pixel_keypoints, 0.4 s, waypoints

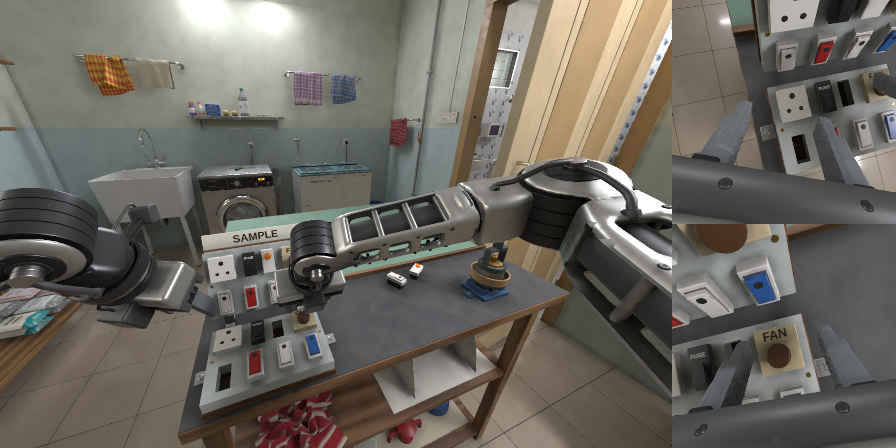R -59 159 457, -15 61 78, 95 -12 28, 61. L -229 130 350, 4 57 82, 100 3 -8, 59. Base. Camera 407, 0 -92 -39

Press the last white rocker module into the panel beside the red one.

R515553569492589594538593529 L293579500 B500500500
